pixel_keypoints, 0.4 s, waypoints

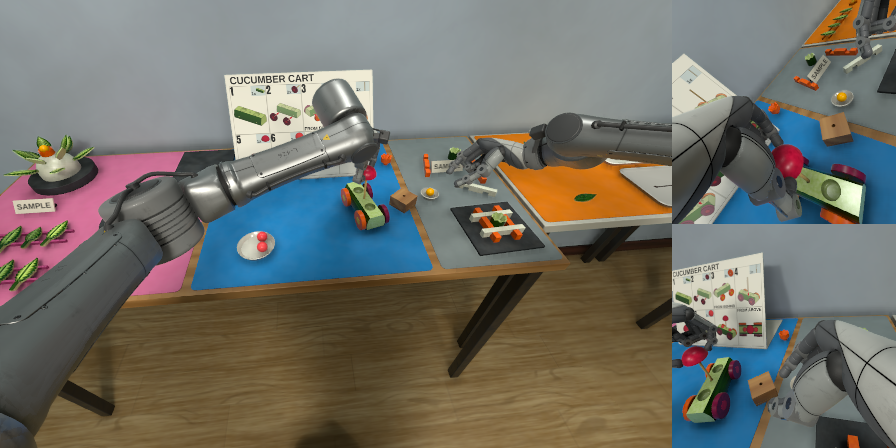R 283 -115 709, -70 55 46, -9 -70 71, 17, tips 15 28 134, 17 74 135, 7 47 81, -11 44 71. L 76 -123 735, 6 72 69, -42 65 -64, 26, tips 15 -20 122, 17 -78 123, 7 -47 78, -11 -44 70. Base. Camera 556, 0 -71 -71

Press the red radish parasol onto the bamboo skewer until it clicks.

R667375501620432504615420497t500500500i500500500r500500500 L531356501527434498534415504t499505504i500496501m500500500r500500500 B500500500
